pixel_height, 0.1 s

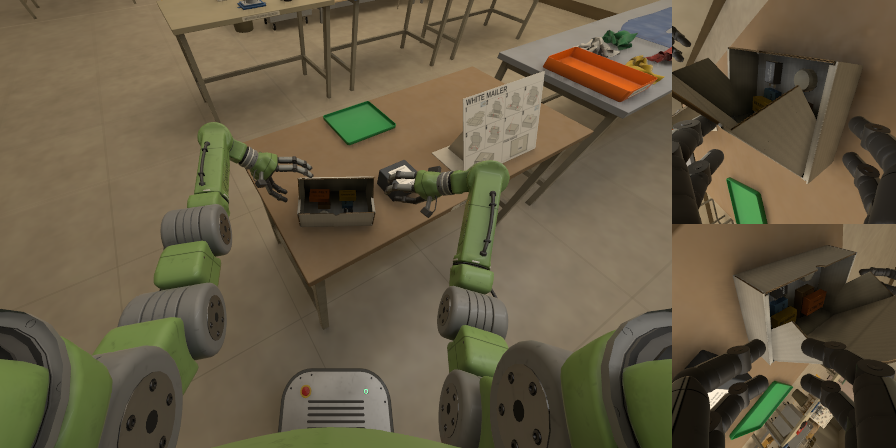R 178 576 524, -63 63 44, -73 -69 -6, 30, tips 18 -23 147, 18 23 146, -18 23 147, -18 -23 146. L -129 601 574, 71 70 7, -69 72 -12, 115, tips 19 64 147, 18 -66 146, -18 -65 147, -18 65 147. Base. Head 0 55. Camera 743, 0 82 57, 100 0 0

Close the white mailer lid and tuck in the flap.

R394188171485498511501t500500500i500500500m500500500r500500500 L295184138502500498494t500498501i500506502m500504501r500497501 B500500500 E500500
